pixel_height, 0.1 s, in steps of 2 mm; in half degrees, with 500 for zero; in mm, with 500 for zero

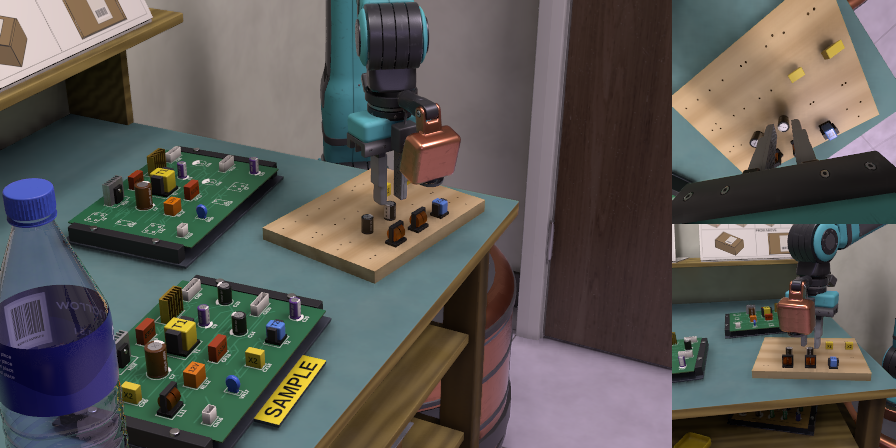R 64 681 1388, 0 100 0, 86 0 51, 22. Camera 1582, -1 46 89, 100 2 0

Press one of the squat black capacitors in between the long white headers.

R389204442500500500500
